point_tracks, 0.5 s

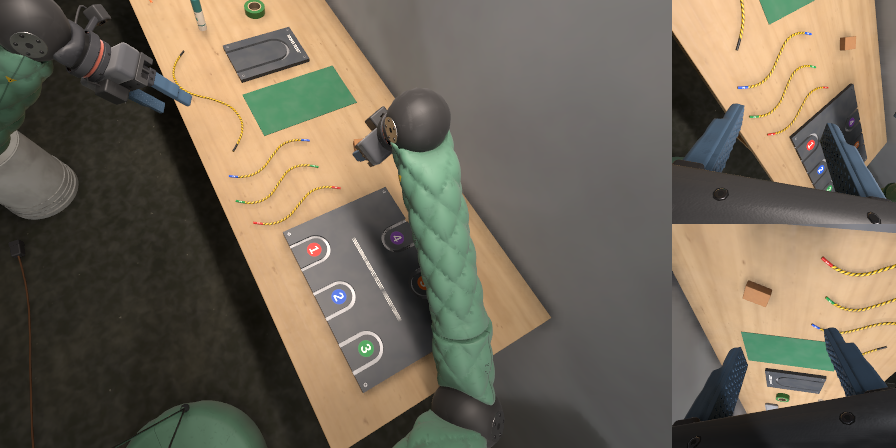R 73 -159 700, -19 -8 98, -75 65 -10, 68. L -301 -221 648, 50 20 84, 86 0 -51, 68. Camera 784, 9 -39 -92
0: (394.0, 131.5, 0.583)
1: (388.8, 127.9, 0.704)
2: (355.5, 156.3, 0.696)
10: (99.3, 62.5, 0.546)
11: (184.8, 96.5, 0.625)
12: (154.6, 104.9, 0.670)

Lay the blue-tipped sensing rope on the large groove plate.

0: (363.8, 108.1, 0.618)
1: (360.8, 114.4, 0.741)
2: (337.6, 141.4, 0.731)
10: (128.2, 76.3, 0.573)
11: (201.6, 105.9, 0.666)
12: (171.6, 122.7, 0.691)
